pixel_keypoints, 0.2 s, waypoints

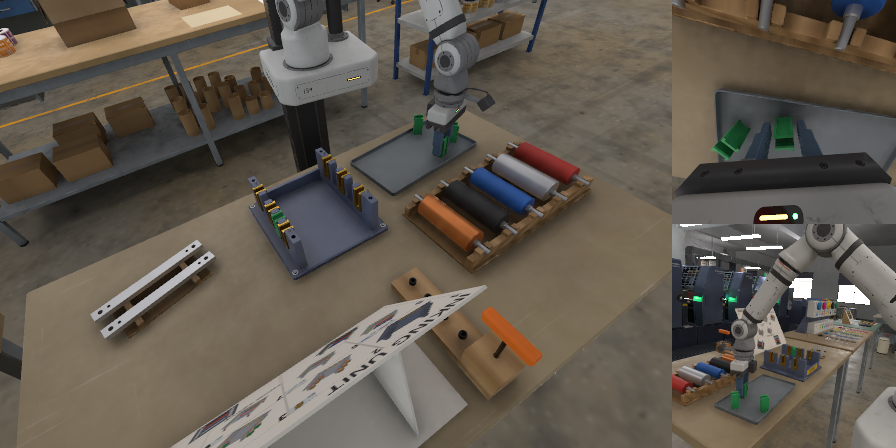R 270 -200 864, 9 67 73, -63 61 -48, 36. Base. Camera 552, -9 -68 -73

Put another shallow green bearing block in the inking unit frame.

R611317500606379490601386510
